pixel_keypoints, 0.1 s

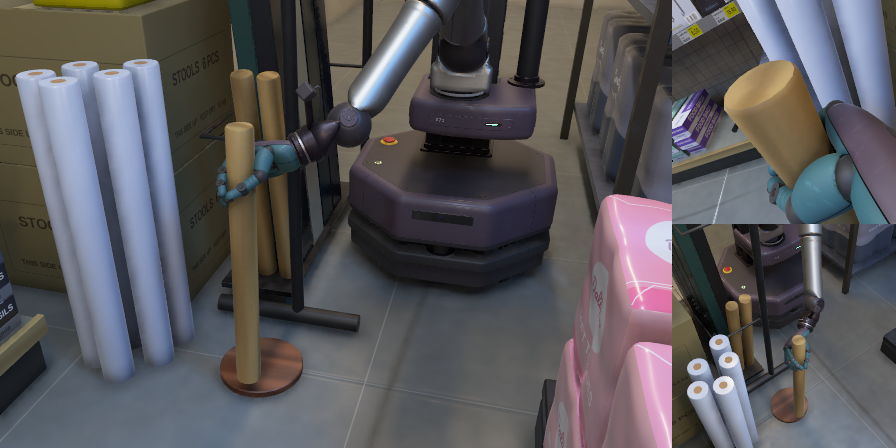R -178 -49 1007, -49 76 -43, -83 -26 49, 0, tips 15 34 121, 21 48 122, 5 45 121, -12 61 121, -28 70 109. Camera 873, 0 -88 -47

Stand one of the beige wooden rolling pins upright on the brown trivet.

R430374508395452509386447509t503528488i498485493m500499499r500498499l501493499
